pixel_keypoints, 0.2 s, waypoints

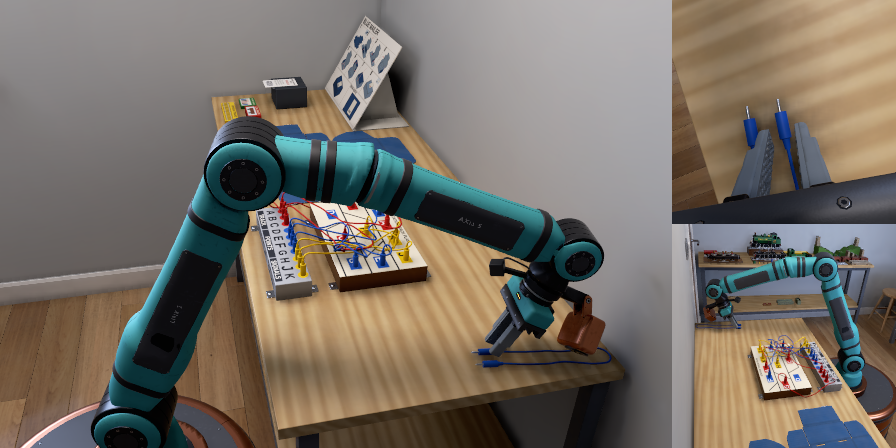R 288 216 1171, -46 78 43, -6 -51 86, 22. Camera 1604, 1 -86 -51

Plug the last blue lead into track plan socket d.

R692611504657695504651672504
